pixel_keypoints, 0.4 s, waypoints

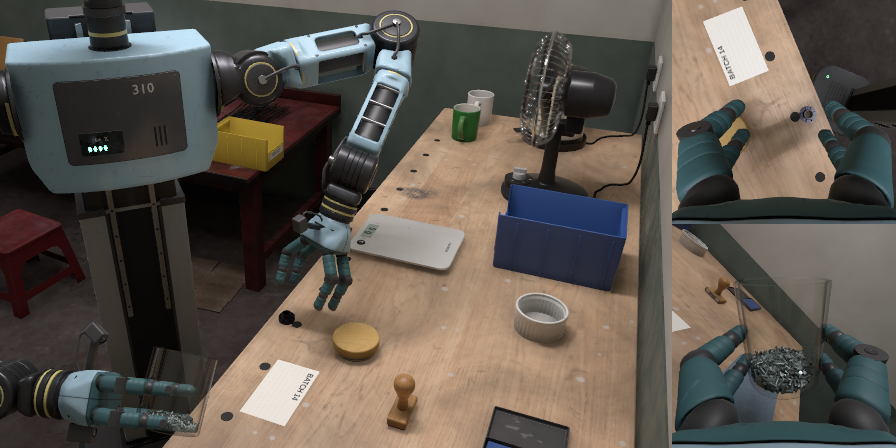R -201 222 794, 99 6 -12, -10 -26 -96, 71, tips 19 -43 130, 19 43 131, -19 44 131, -19 -43 131. L -49 112 1114, -36 92 15, -70 -37 61, 82, tips 18 49 131, 19 -49 131, -19 -49 131, -19 49 131. Camera 1527, 1 -87 -49

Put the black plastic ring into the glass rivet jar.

R244754500346767492325768509t500542488i500441475m500441475r500558475 L488507535436571525464611520t500500500i500500500m500499500r500501500
